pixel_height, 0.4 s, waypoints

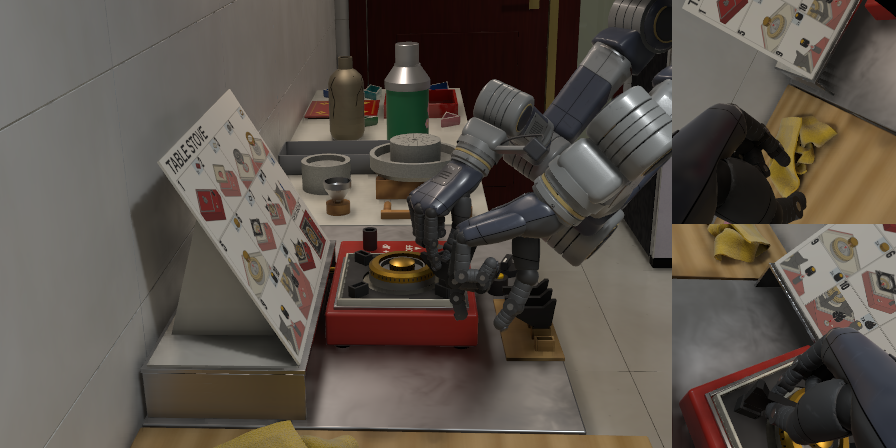R 133 484 1191, -5 100 -4, -85 -7 -53, 0, tips 16 38 124, 18 55 126, 6 45 63, -10 43 56, -22 42 50. L 137 403 843, -20 96 -18, 88 9 -47, 15, tips 15 -25 124, 15 -68 126, 7 -43 74, -10 -40 66, -21 -39 60. Base. Camera 605, -1 34 94, 100 3 0

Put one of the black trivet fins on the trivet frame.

R439262115t504517494i501484493m500500500r500500500l501500500 L481311202500500500501t500501500i500500500m500500500r500500499l500500500 B500500500
